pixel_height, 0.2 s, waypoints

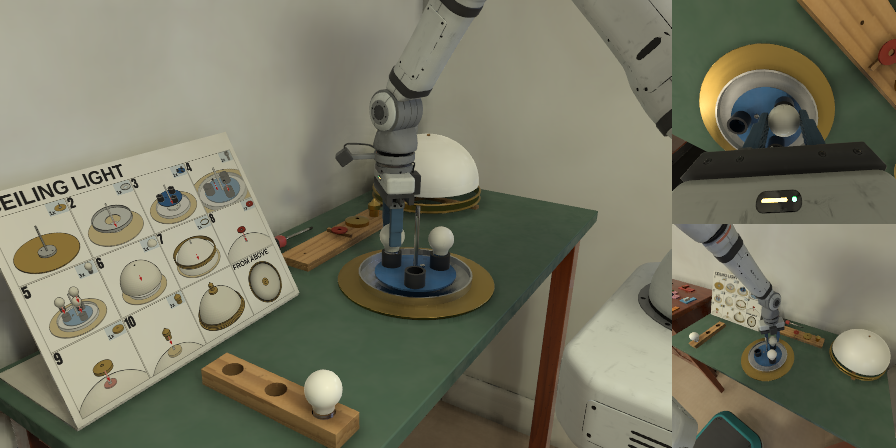R 96 419 1012, -1 100 0, -14 0 99, 42. Base. Camera 497, 0 37 93, 100 1 0

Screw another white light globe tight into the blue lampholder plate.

R391233078500555500497 B500500500
